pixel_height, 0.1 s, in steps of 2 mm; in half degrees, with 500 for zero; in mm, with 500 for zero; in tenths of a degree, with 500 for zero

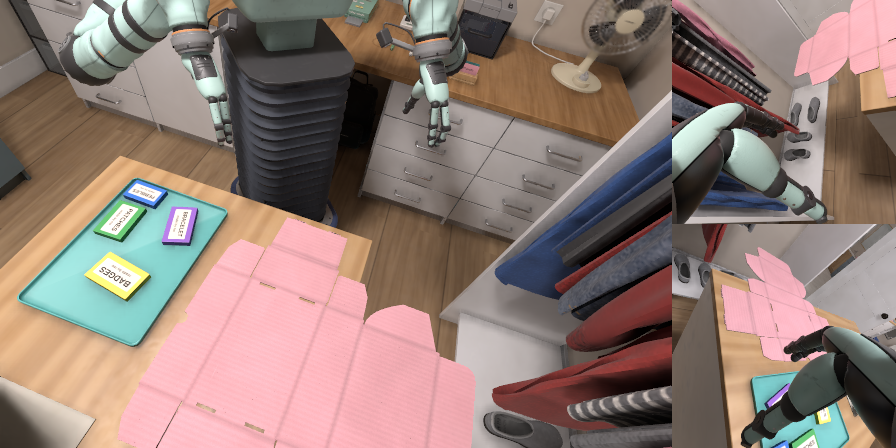R -157 426 522, 0 100 1, 42 1 -91, 81, tips 13 -10 103, 18 89 104, 3 90 105. L 221 399 544, 0 100 0, -42 0 91, 81, tips 13 10 103, 18 -89 104, 3 -90 105. Base. Camera 1439, 11 80 59, 99 -14 0

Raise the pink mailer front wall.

R221138487503500502500 L414137505501500501500 B500500500
